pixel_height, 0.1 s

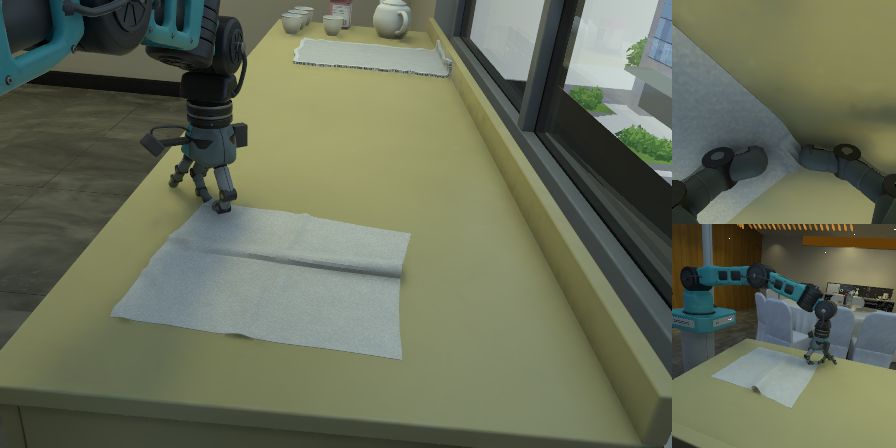R -145 386 794, 2 100 -2, -60 2 80, 17, tips 0 -17 107, 19 87 108, 0 15 109, -19 87 108. Camera 385, 4 45 89, 100 -8 0

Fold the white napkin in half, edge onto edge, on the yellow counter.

R212208000499500499491t500504498i500494505m500493497r500495504
